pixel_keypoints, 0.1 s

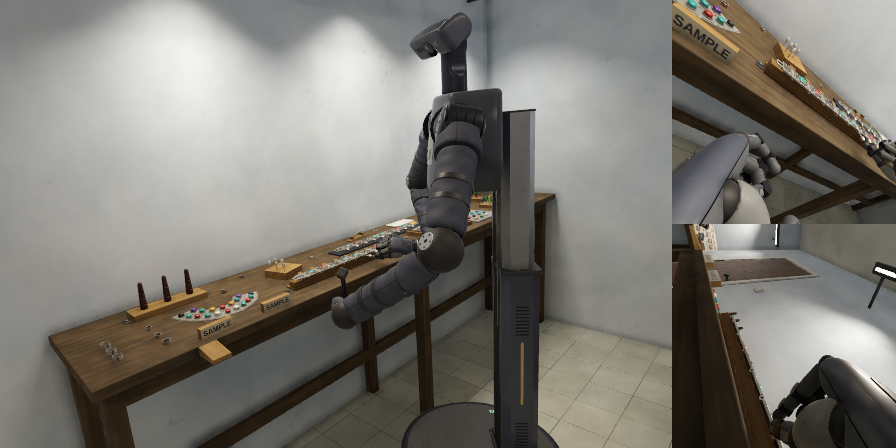R 150 119 1628, -80 37 48, -60 -49 -63, 0, tips 15 40 125, 17 52 126, 6 43 74, -10 40 66, -21 39 59. L 69 227 1296, 65 2 76, 76 -15 -64, 28, tips 16 -17 107, 17 -77 108, 6 -44 74, -10 -40 66, -21 -39 60. Base. Camera 521, -9 -97 -22

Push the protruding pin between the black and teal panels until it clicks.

R566530501t501505498i501493498m500500497r500500497l500500498 L496620500528612502517613498t500500500i500500500m500500500l500500500 B500500500
